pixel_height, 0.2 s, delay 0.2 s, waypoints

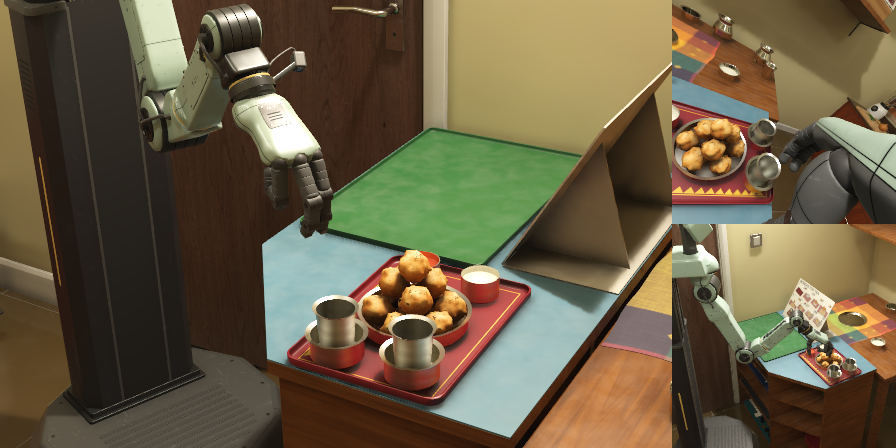R -78 670 1405, 1 100 -1, 52 -1 -86, 77, tips 19 8 149, 30 104 150, 8 104 150, -13 48 79. Camera 861, -2 44 90, 100 3 0

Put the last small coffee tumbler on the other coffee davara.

R291203197501499501501t500500500i500500500m500500500r500500499
